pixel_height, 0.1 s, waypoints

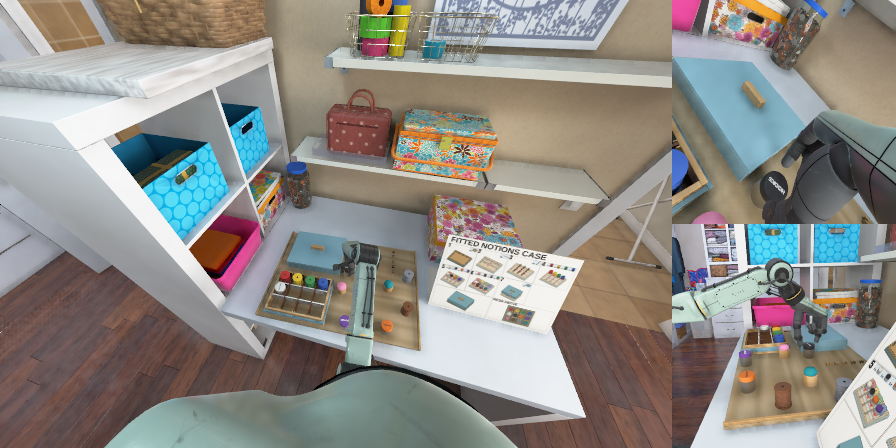R 54 803 536, 0 100 0, -19 0 98, 31, tips 19 21 149, 20 91 150, 8 52 89, -13 48 80. Base. Head 33 46. Camera 877, 0 72 70, 100 0 0

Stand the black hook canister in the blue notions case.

R348265065501498500496t500503500i500497500m500500499r500500500 B500500500 E500502
